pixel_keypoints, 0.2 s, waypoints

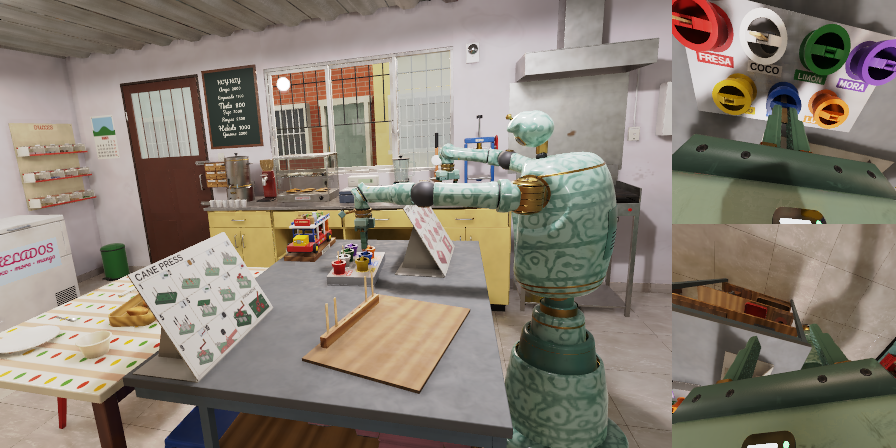R 579 -158 2110, 7 98 21, 97 -11 22, 69. L 115 87 1635, 6 97 23, 28 -24 93, 9. Base. Camera 1413, -7 -97 -21

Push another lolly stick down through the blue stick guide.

R610419500 L526490501528532497527534504 B500500500
